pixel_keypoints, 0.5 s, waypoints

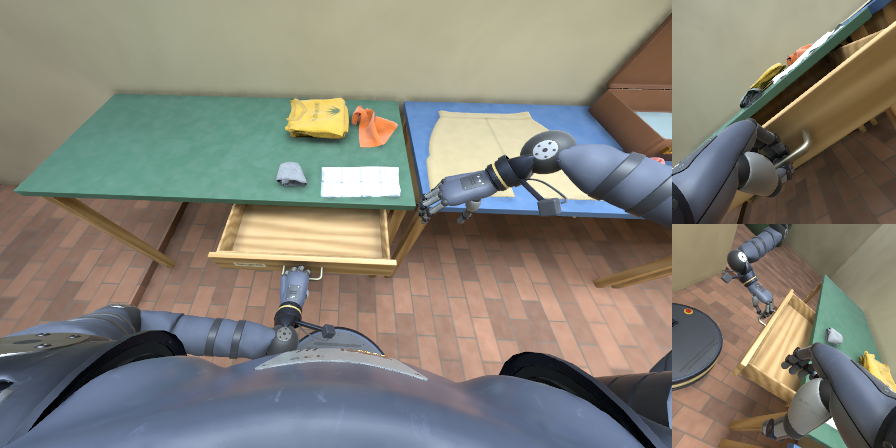R 264 -13 552, 0 53 85, -100 -5 3, 74, tips 15 2 125, 21 91 126, 4 91 125, -13 92 122, -27 91 109. L -93 172 697, 3 7 100, -5 100 -7, 0, tips 16 -43 122, 22 -55 124, 5 -54 123, -13 -57 121, -28 -59 109. Base. Head 3 58. Camera 1395, 0 -53 -85

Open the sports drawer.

R629442499624492499588489499t500500500m500499500r500500500l499502499 L461603483468594486468584486t502481491i499512495m499501499r500503500l500503499 B500500500 E499500
